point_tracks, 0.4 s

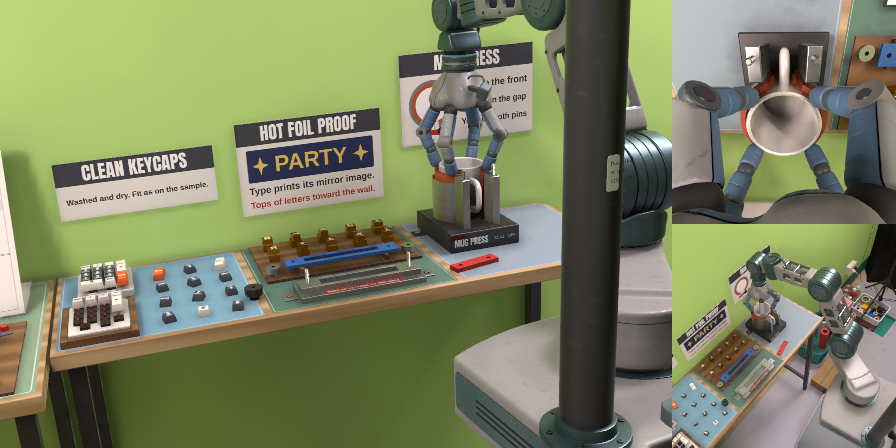R 224 -115 1463, 7 95 31, -87 -10 48, 77, tips 0 -48 158, 48 0 158, 0 48 157, -48 0 157. Camera 1351, -7 -95 -31
0: (459.1, 91.5, 1.425)
1: (486.7, 160.1, 1.439)
2: (435.2, 157.0, 1.486)
3: (0.000, -0.048, 0.158)
4: (0.048, 0.000, 0.158)
5: (0.000, 0.048, 0.157)
6: (-0.048, 0.000, 0.157)

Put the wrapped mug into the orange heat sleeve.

0: (459.2, 91.6, 1.425)
1: (491.0, 160.4, 1.435)
2: (431.3, 156.8, 1.490)
3: (0.000, -0.056, 0.158)
4: (0.056, 0.000, 0.158)
5: (0.000, 0.056, 0.157)
6: (-0.056, 0.000, 0.157)
